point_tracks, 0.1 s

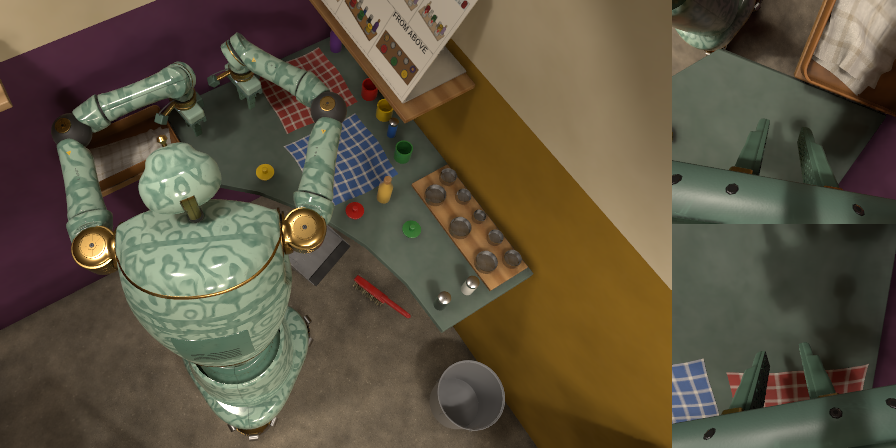R -262 -365 1640, -4 41 91, -64 -71 29, 34. L -406 -277 1590, -3 41 91, -64 -71 30, 32. Base. Camera 1451, 3 -41 -91
0: (241.5, 72.5, 1.531)
1: (251.5, 105.0, 1.633)
2: (240.7, 93.2, 1.648)
10: (183.7, 100.3, 1.480)
11: (187.7, 119.9, 1.598)
12: (197.9, 132.0, 1.582)
base: (0.000, 0.000, 0.000)

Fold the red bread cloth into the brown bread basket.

0: (250.2, 72.1, 1.556)
1: (259.8, 104.1, 1.657)
2: (249.0, 92.4, 1.673)
10: (195.9, 101.0, 1.506)
11: (199.0, 120.0, 1.623)
12: (209.3, 131.9, 1.608)
